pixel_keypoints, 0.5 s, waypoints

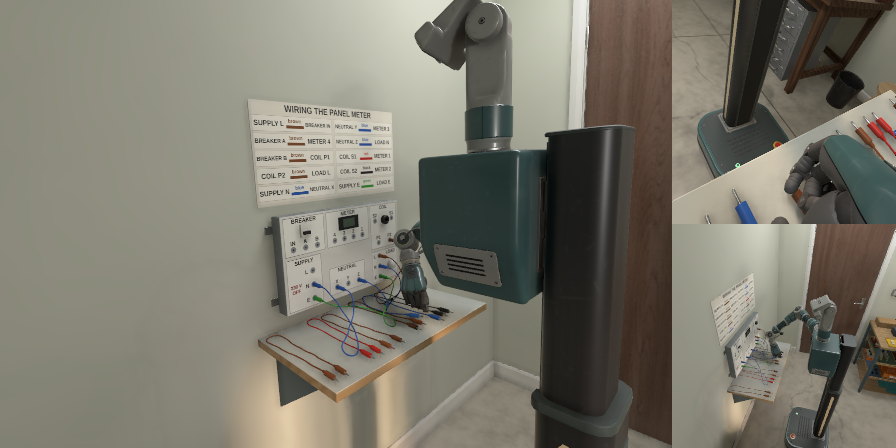R 282 262 1063, 33 93 18, -27 27 -92, 12, tips 17 28 106, 17 66 108, 6 43 74, -10 40 66, -21 39 60. Base. Camera 474, -6 -99 -15

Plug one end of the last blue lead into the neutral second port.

R570570551588619518582627519t500500500i500500500m500500500r500500500l500500500 B500500500
